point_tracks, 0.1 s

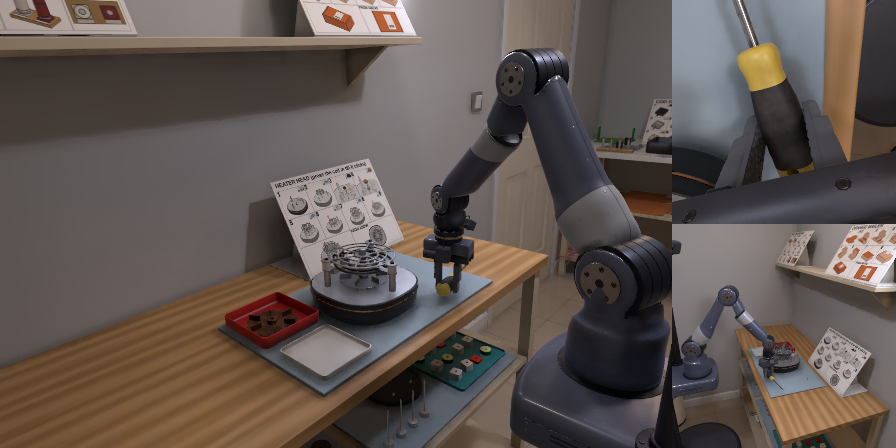R 274 150 1177, 5 94 32, 85 13 -52, 33. Base. Camera 571, -5 -95 -31
0: (447.6, 238.6, 1.138)
1: (436.2, 282.2, 1.191)
2: (456.9, 286.4, 1.163)
base: (0.000, 0.000, 0.000)

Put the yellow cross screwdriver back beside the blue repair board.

0: (445.2, 240.4, 1.140)
1: (440.6, 285.0, 1.185)
2: (447.8, 287.2, 1.172)
